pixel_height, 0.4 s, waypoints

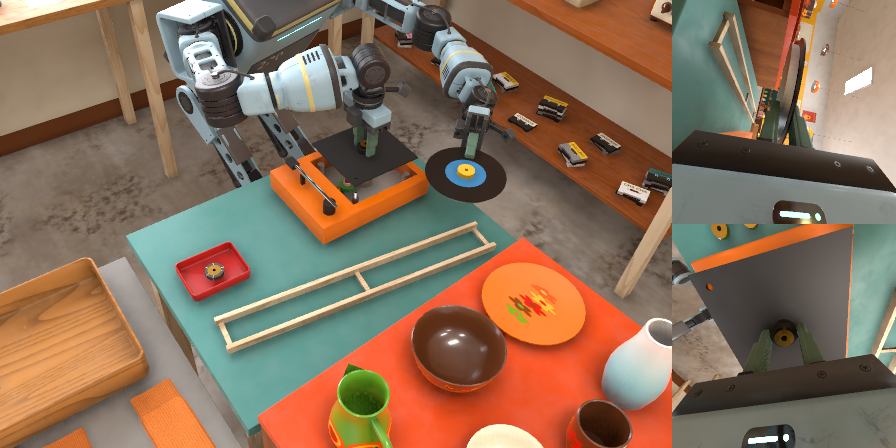R 88 904 1121, 0 100 1, 56 1 -83, 35. L 320 898 1079, -27 1 -96, 1 -100 -1, 13. Camera 1030, 2 72 69, 100 -3 0

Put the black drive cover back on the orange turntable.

R363148116500500499465 L468156134499500500487
